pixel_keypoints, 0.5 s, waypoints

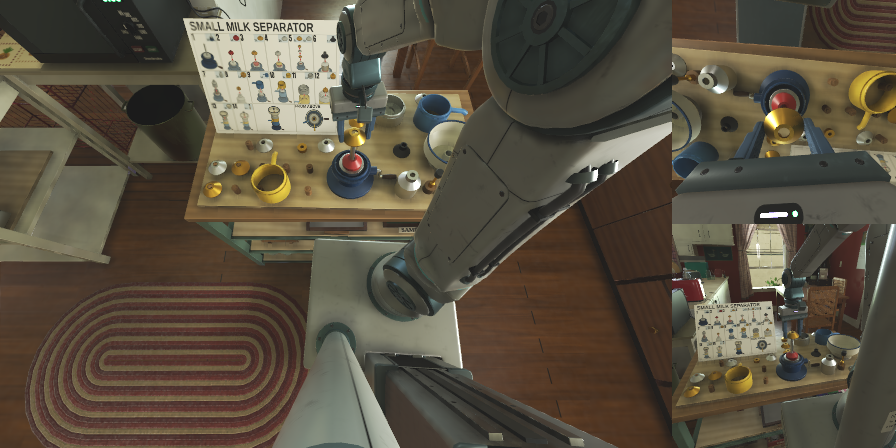R 45 -217 583, 0 36 93, -99 14 -5, 55. Base. Head 3 69. Camera 678, 0 -36 -93

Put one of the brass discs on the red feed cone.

R519330593528383575503387576
